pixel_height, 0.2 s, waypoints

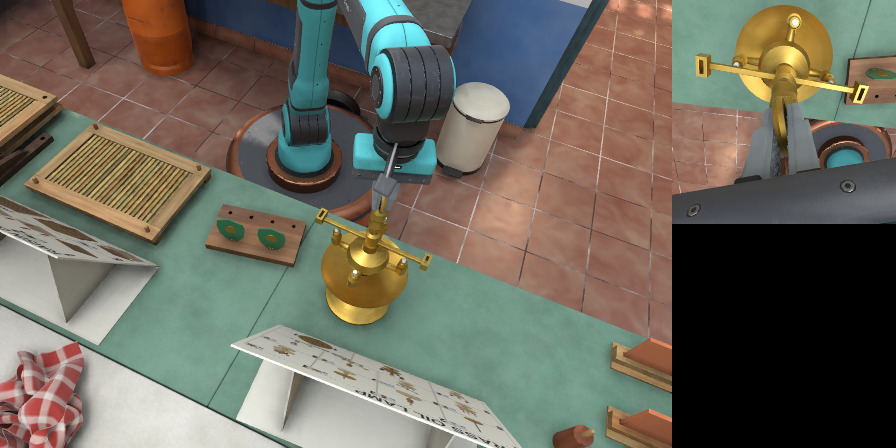R 117 566 450, 0 100 0, -100 0 4, 8. Camera 890, 6 81 58, 100 -8 0

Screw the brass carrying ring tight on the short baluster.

R381200324500540500492
